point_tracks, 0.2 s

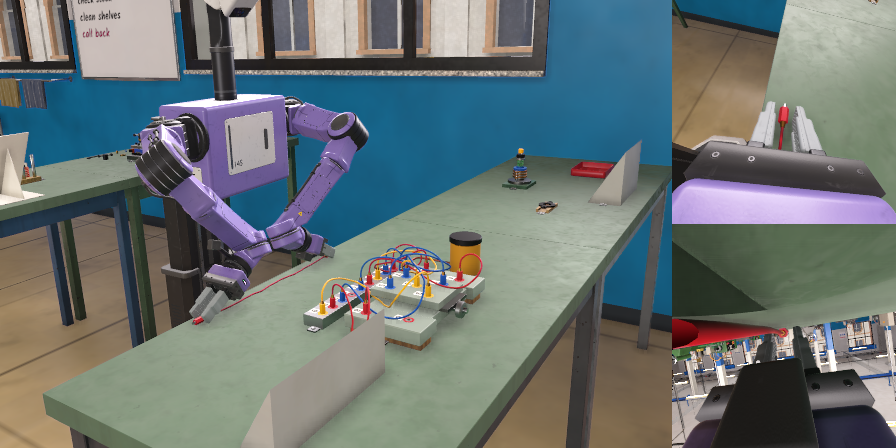R -300 201 1412, -48 70 -54, 82 14 -55, 26. L -29 78 1791, 50 26 82, 83 14 -55, 26. Base. Camera 605, -3 -96 -29
0: (231.1, 273.2, 1.477)
1: (193.7, 310.7, 1.425)
2: (208.2, 315.1, 1.399)
10: (301.7, 240.3, 1.692)
11: (331.5, 251.7, 1.779)
12: (318.2, 249.1, 1.804)
base: (0.000, 0.000, 0.000)

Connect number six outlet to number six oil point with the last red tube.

0: (231.6, 272.6, 1.477)
1: (194.3, 310.1, 1.426)
2: (208.8, 314.5, 1.400)
10: (301.8, 240.3, 1.692)
11: (331.5, 251.7, 1.779)
12: (318.3, 249.0, 1.804)
